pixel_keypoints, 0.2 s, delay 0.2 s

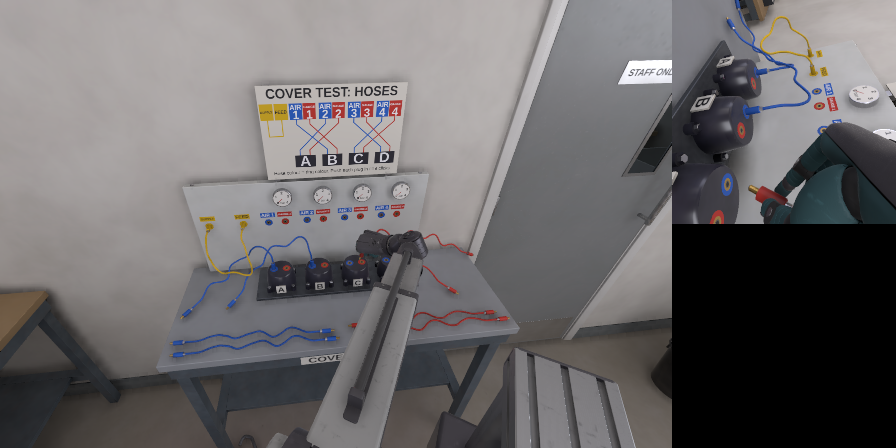R 98 96 1036, -4 25 97, -96 -28 3, 0, tips 21 40 121, 16 61 122, 6 34 81, -8 30 76, -16 28 69. Base. Head -64 35. Camera 1696, 0 -82 -58

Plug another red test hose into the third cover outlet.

R532534530530534530524534529t500528485i506468486m500500500r500499497l502501501 B500500500
